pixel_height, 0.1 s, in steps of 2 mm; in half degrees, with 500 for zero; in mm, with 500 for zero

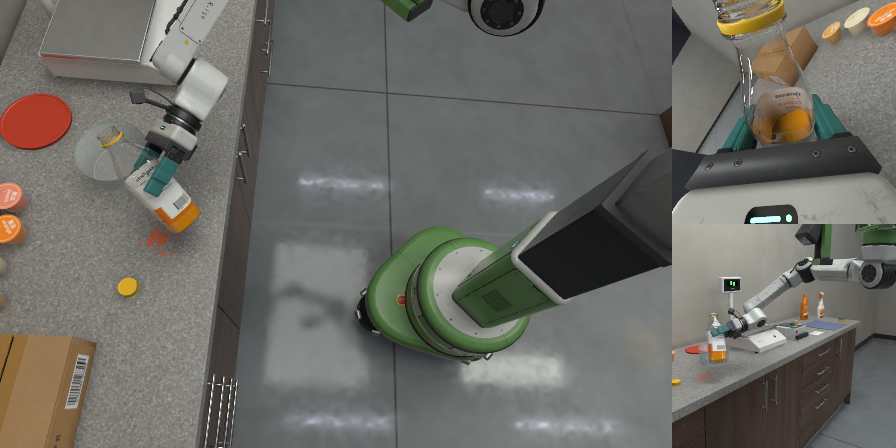R -297 738 369, -45 29 -84, -65 55 53, 68. Camera 1829, 8 92 37, 100 -9 0

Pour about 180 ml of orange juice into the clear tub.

R138174544489504487494
